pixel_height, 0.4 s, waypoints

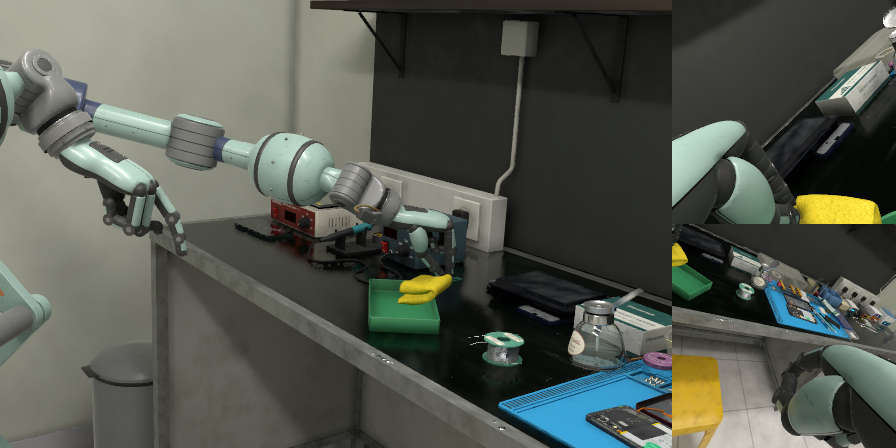R -240 268 946, 1 100 0, 99 -1 -10, 0, tips 33 78 94, 29 109 121, 5 40 64, -10 38 59. L 203 402 1355, 36 93 4, -93 36 -10, 0, tips 15 -39 125, 16 -53 126, 6 -45 63, -10 -44 55. Camera 460, 1 23 97, 100 -4 0

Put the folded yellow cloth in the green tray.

R126248192t500500500i500500500m500500500r500500500 L442270057500500502501t501486495i502514495m500501500r500501500
